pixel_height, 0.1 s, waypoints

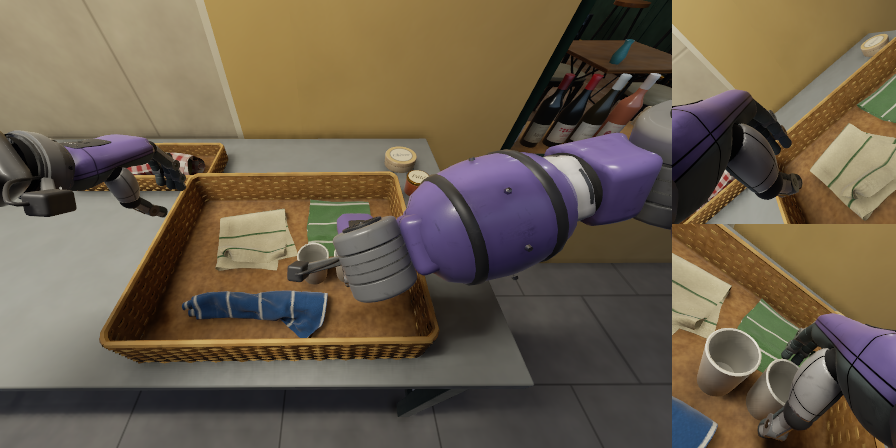R 22 399 269, 0 99 10, -1 -10 99, 76, tips 15 1 125, 21 92 125, 4 92 125, -13 93 122. L -261 271 295, 5 97 24, -21 24 -95, 34, tips 15 -23 124, 21 -71 126, 4 -71 126, -12 -72 122. Base. Head 0 49. Camera 464, 0 75 66, 100 0 0

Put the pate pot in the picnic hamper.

R348247094500500500501t500500500i500500500m500500500r500500500 L166195193t500499501i500501500m500500500r500500500 E503498
